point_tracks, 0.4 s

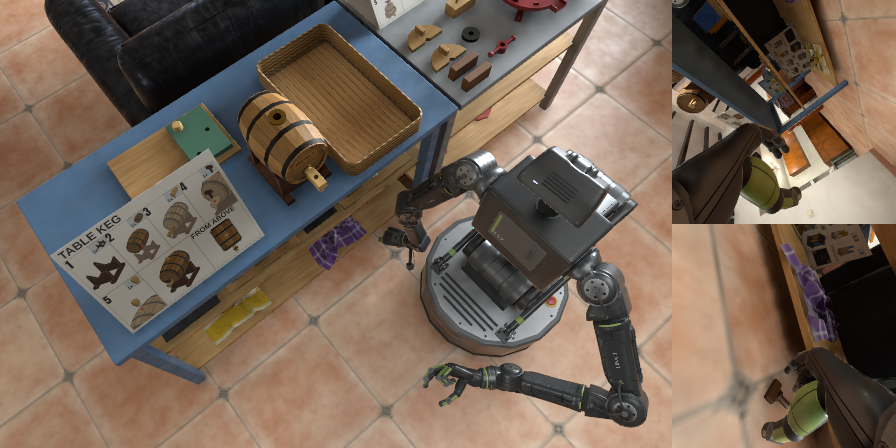R 236 73 2151, 8 4 100, -98 -19 9, 52, tips 15 0 124, 15 91 124, 7 44 74, -10 40 66, -21 39 59. L 287 490 1465, -78 59 -22, 63 70 -35, 50, tips 15 -14 125, 23 -79 125, 6 -79 125, -10 -40 66, -22 -39 60. Base. Camera 2035, -4 -41 -91
0: (391.2, 239.9, 2.031)
1: (398.7, 241.9, 2.148)
2: (382.0, 238.5, 2.154)
3: (0.015, 0.000, 0.124)
4: (0.015, 0.091, 0.124)
5: (0.007, 0.044, 0.074)
6: (-0.010, 0.040, 0.066)
7: (-0.021, 0.039, 0.059)
10: (463.7, 365.1, 1.492)
11: (442.2, 401.9, 1.453)
12: (425.5, 382.4, 1.477)
13: (0.015, -0.014, 0.125)
14: (0.023, -0.079, 0.125)
15: (0.006, -0.079, 0.125)
16: (-0.010, -0.040, 0.066)
17: (-0.022, -0.039, 0.060)
base: (0.000, 0.000, 0.000)

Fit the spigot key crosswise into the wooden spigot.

0: (389.4, 238.8, 2.034)
1: (395.6, 241.4, 2.150)
2: (383.9, 238.4, 2.157)
3: (0.016, 0.016, 0.115)
4: (0.015, 0.082, 0.119)
6: (-0.010, 0.041, 0.065)
10: (463.7, 365.1, 1.491)
11: (442.2, 401.9, 1.453)
12: (425.5, 382.4, 1.478)
